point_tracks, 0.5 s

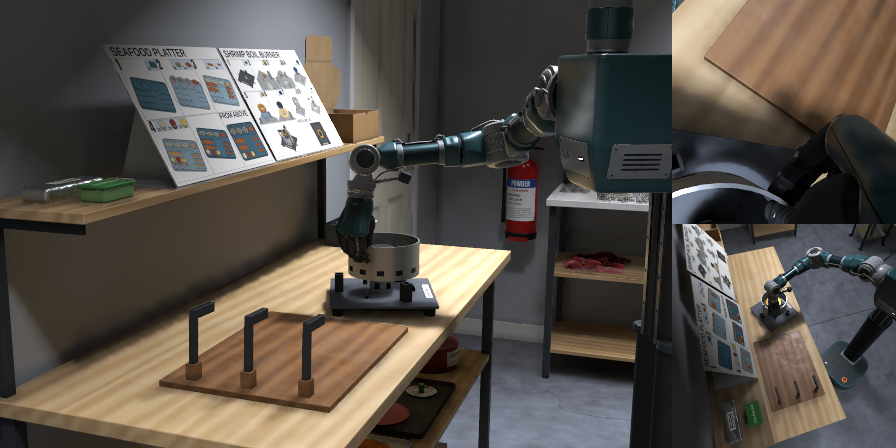R 69 74 1934, 16 82 55, -38 57 -73, 0, tips 15 37 123, 19 52 125, 4 52 125, -11 45 120, -28 49 109. Base. Camera 1390, 0 -98 -19
0: (357.5, 212.2, 1.868)
1: (366.7, 252.6, 1.942)
2: (363.6, 257.8, 1.927)
3: (0.015, 0.037, 0.123)
4: (0.019, 0.052, 0.125)
5: (0.004, 0.052, 0.125)
6: (-0.011, 0.045, 0.120)
7: (-0.028, 0.049, 0.109)
base: (0.000, 0.000, 0.000)

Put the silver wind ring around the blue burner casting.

0: (356.2, 230.0, 1.877)
1: (365.1, 269.3, 1.952)
2: (362.0, 274.6, 1.937)
3: (0.017, 0.056, 0.116)
4: (0.019, 0.039, 0.119)
5: (0.005, 0.046, 0.122)
7: (-0.028, 0.050, 0.109)
